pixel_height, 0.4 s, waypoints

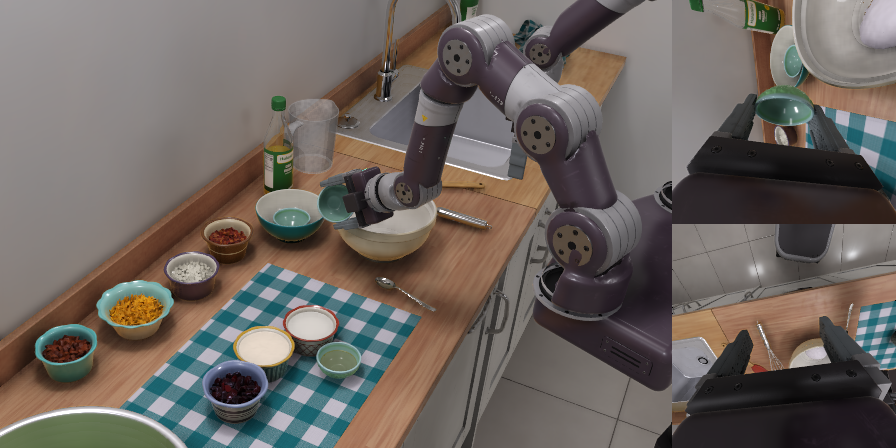R 391 734 1365, 1 100 0, -46 0 -89, 94. L 37 814 1312, -59 55 59, 34 83 -43, 73. Camera 981, 2 55 84, 100 -5 0

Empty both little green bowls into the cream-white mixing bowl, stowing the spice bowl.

R523159247 L319213163468512510492
